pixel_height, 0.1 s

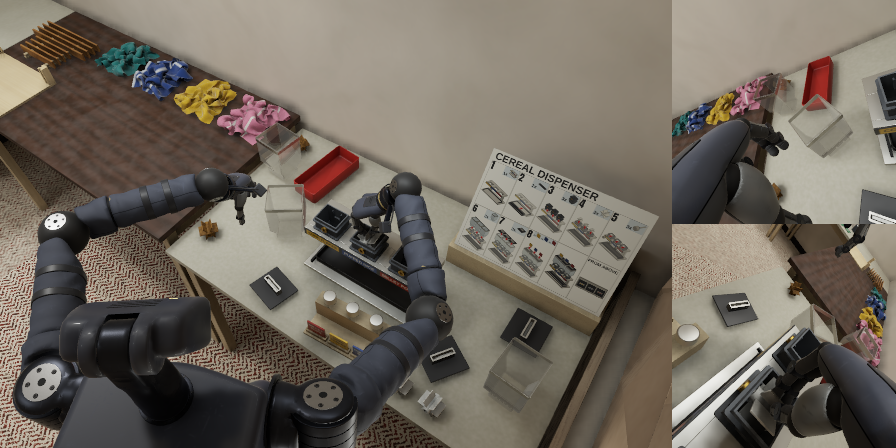R 33 1100 848, 10 99 5, -93 7 37, 0, tips 15 40 124, 23 55 125, 7 51 125, -10 43 56, -22 42 51. L -284 1029 887, 0 100 0, -16 0 -99, 77, tips 15 -1 124, 24 -92 126, 6 -93 126, -10 -40 66, -22 -39 59. Base. Camera 1337, -4 78 62, 100 5 0

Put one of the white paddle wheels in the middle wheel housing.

R368231232t496516494i499494498m499492496r500499500l500500500 L245205308t500500500i500500500m500500500r500499499l500500499 B500500500
